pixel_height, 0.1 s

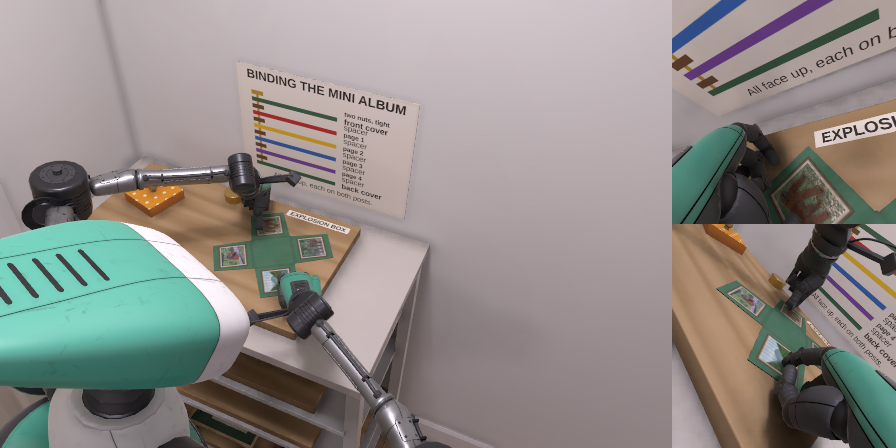R -69 910 769, -6 96 28, -18 -29 94, 0, tips 32 78 94, 29 110 122, 6 40 64, -10 38 59, -22 38 54. L -146 895 1024, 4 100 -7, -3 -7 -100, 33, tips 15 -13 109, 16 -80 111, 6 -44 74, -10 -40 66, -21 -39 59. Base. Camera 925, 2 66 75, 100 -2 0

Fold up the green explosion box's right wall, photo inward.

R292309006496501499500t500500500i497493503m500500500r500500500l500500500 L264218027500500500501t500501500i500500500m500500500r500500500l500500500 B500500500
